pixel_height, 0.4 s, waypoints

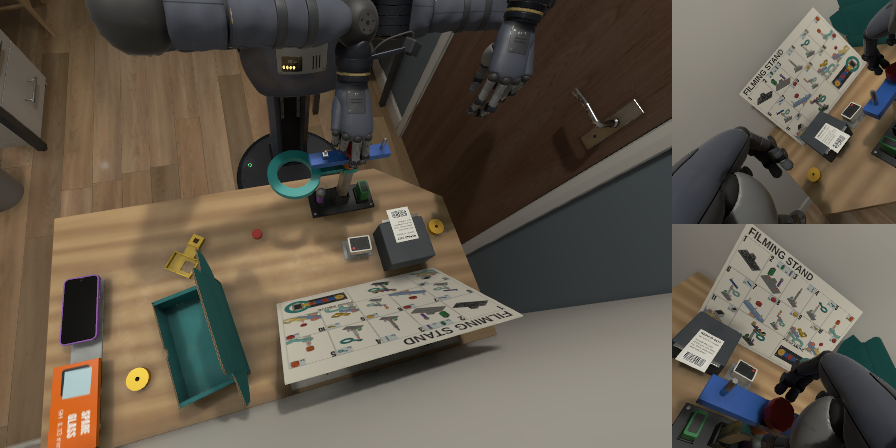R 103 533 381, 2 100 0, 10 0 -99, 42, tips 15 18 125, 24 75 126, 6 75 125, -10 40 65, -22 40 58. L 339 451 465, 0 100 0, 10 0 99, 43, tips 14 -18 124, 24 -76 126, 6 -76 125, -10 -40 66, -22 -39 59. Base. Camera 784, 11 92 36, 99 -12 0

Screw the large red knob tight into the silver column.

R353148251499403500501t500500500i500500500m500499500r500500500l501499502 L474098333500500500501t500500500i500500500m500500500r500500500l500500500
